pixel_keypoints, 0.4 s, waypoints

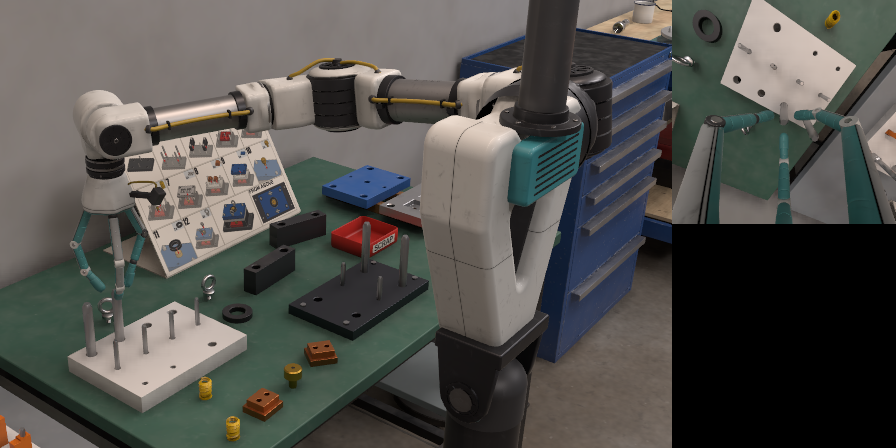R -366 104 1545, -3 91 42, -61 32 -73, 35, tips 0 -24 199, 21 12 199, -21 12 199. Base. Camera 1735, 3 -91 -42

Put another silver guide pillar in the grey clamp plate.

R276516507294604507268622507t500500500i500500500m500500500 B500500500
